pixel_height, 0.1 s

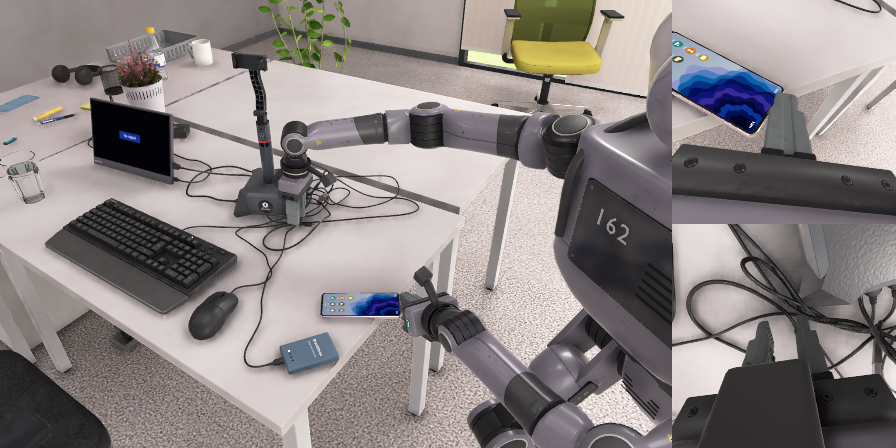R -120 713 1053, -7 100 4, 33 -1 94, 26. L 116 732 767, -32 44 84, 93 -1 36, 0. Camera 752, -2 58 82, 100 3 0

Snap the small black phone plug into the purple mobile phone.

R297214036500497500495 L406300020
